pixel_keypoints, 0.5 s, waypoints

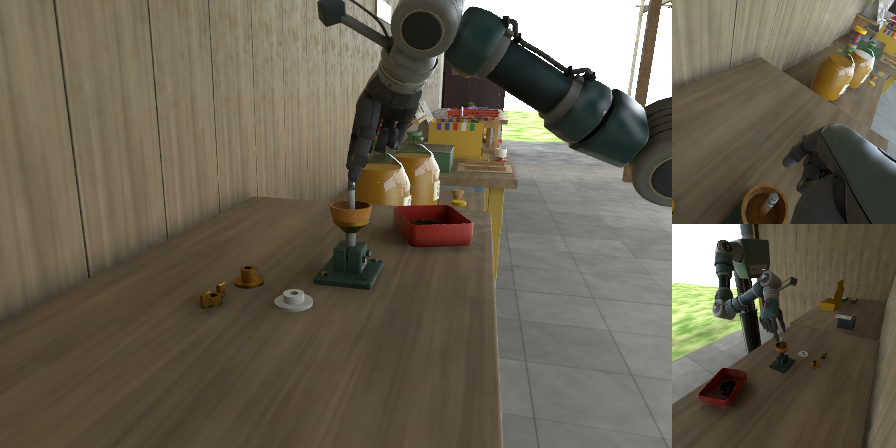R 24 -79 712, -30 92 26, -1 -28 96, 43, tips 15 7 124, 15 87 126, 7 43 74, -10 41 64, -21 39 59. Camera 269, 1 -96 -26

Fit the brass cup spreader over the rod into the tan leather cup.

R477280474451418486451410456t500516500i499485500m500500499r500499502l500500501
